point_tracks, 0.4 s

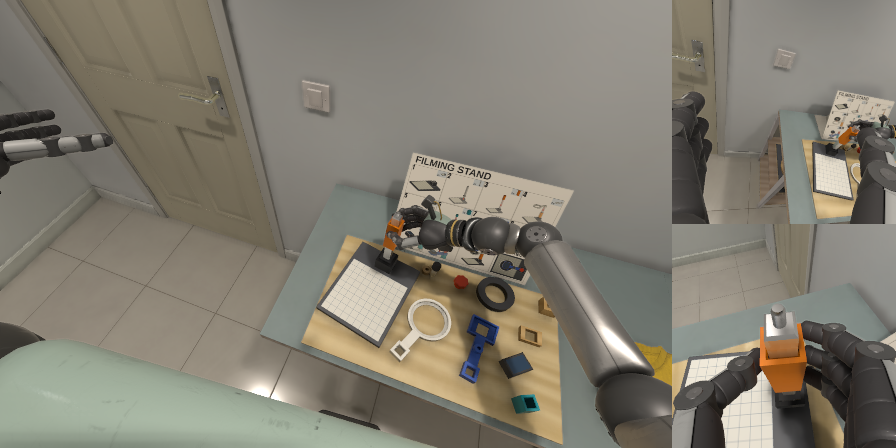R 155 11 809, -68 -5 73, 57 -67 48, 27, tips 0 -23 144, 23 21 146, 0 22 146, -23 22 146. L -387 -129 465, 51 -41 76, 86 23 -46, 126, tips 0 76 145, 23 -74 147, 0 -74 147, -23 -74 147. Base. Camera 1633, 0 -60 -80
0: (439.4, 230.9, 0.721)
1: (391.5, 233.8, 0.798)
2: (400.3, 221.4, 0.820)
3: (0.000, -0.023, 0.144)
4: (0.023, 0.021, 0.146)
5: (0.000, 0.022, 0.146)
6: (-0.023, 0.022, 0.146)
10: (-45.9, 154.7, 0.374)
11: (96.3, 139.9, 0.432)
12: (47.9, 129.8, 0.498)
13: (0.000, 0.076, 0.145)
14: (0.023, -0.074, 0.147)
15: (0.000, -0.074, 0.147)
16: (-0.023, -0.074, 0.147)
base: (0.000, 0.000, 0.000)

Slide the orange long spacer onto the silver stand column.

0: (434.2, 243.0, 0.761)
1: (390.5, 242.6, 0.841)
2: (396.2, 234.4, 0.856)
3: (0.000, -0.008, 0.139)
4: (0.023, 0.013, 0.144)
5: (0.000, 0.013, 0.144)
6: (-0.023, 0.013, 0.144)
10: (-46.0, 154.7, 0.374)
11: (96.2, 139.9, 0.432)
12: (47.8, 129.8, 0.498)
